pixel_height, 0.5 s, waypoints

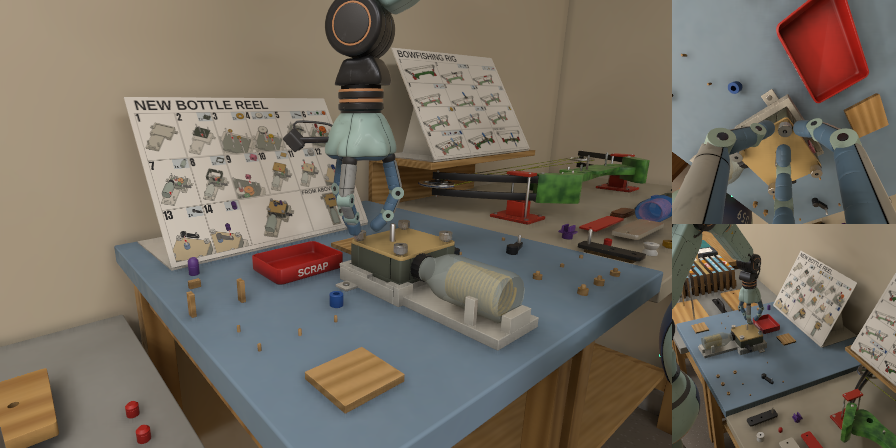R 33 154 581, 0 100 0, 42 0 91, 26, tips 0 -21 146, 18 11 147, -19 10 147. Base. Camera 243, 0 26 97, 100 1 0

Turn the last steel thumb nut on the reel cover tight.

R360229077500475501501t500501499i500500501m501500500 B500501500
